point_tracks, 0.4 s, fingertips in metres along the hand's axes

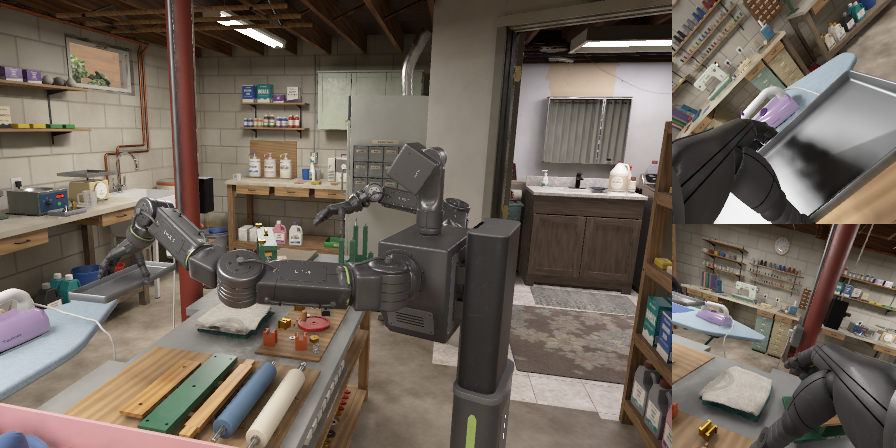R -27 13 1626, -39 90 -21, -91 -33 25, 81, tips 13 -10 103, 18 89 104, 3 90 105, -11 90 102, -24 88 86. L -515 138 1159, -1 98 20, 97 6 -23, 81, tips 13 13 101, 18 -96 100, 4 -95 103, -11 -95 99, -23 -88 85. Base. Camera 667, 2 -98 -20
0: (340.5, 196.0, 1.652)
1: (340.4, 231.5, 1.614)
2: (314.2, 221.8, 1.639)
3 thumb: (0.013, -0.010, 0.103)
4 index: (0.018, 0.089, 0.104)
5 middle: (0.003, 0.090, 0.105)
6 ring: (-0.011, 0.090, 0.102)
7 little: (-0.024, 0.088, 0.086)
10: (123.5, 231.5, 1.135)
11: (145.0, 280.6, 1.147)
12: (109.8, 277.0, 1.171)
13 thumb: (0.013, 0.013, 0.101)
14 index: (0.018, -0.096, 0.100)
15 middle: (0.004, -0.095, 0.103)
16 ring: (-0.011, -0.095, 0.099)
17 little: (-0.023, -0.088, 0.085)
base: (0.000, 0.000, 0.000)

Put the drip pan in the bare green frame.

0: (340.4, 195.9, 1.650)
1: (340.3, 231.4, 1.613)
2: (314.1, 221.7, 1.637)
10: (123.1, 231.6, 1.134)
11: (144.6, 280.8, 1.146)
12: (109.4, 277.2, 1.170)
13 thumb: (0.012, -0.001, 0.104)
14 index: (0.018, -0.088, 0.103)
15 middle: (0.003, -0.088, 0.104)
16 ring: (-0.010, -0.090, 0.101)
17 little: (-0.023, -0.089, 0.086)
base: (0.001, -0.012, 0.000)
